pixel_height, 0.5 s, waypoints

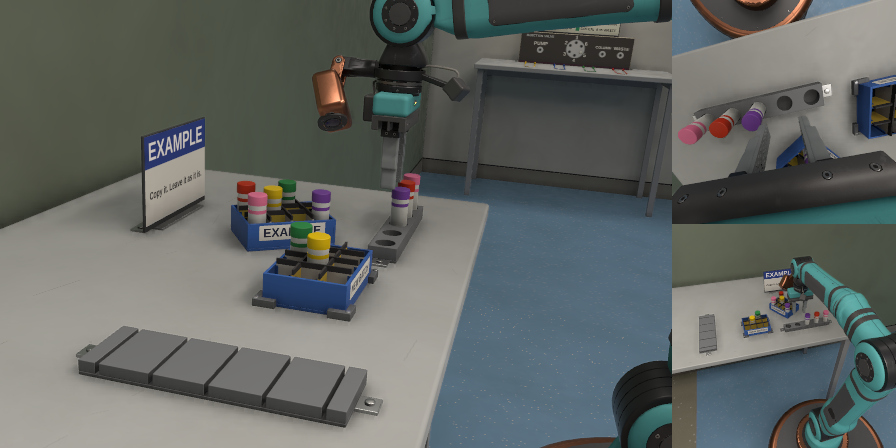R 93 239 1018, 0 100 -1, -26 -1 -96, 39. Camera 342, 2 29 96, 100 -6 0

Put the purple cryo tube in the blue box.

R402173099501500499500
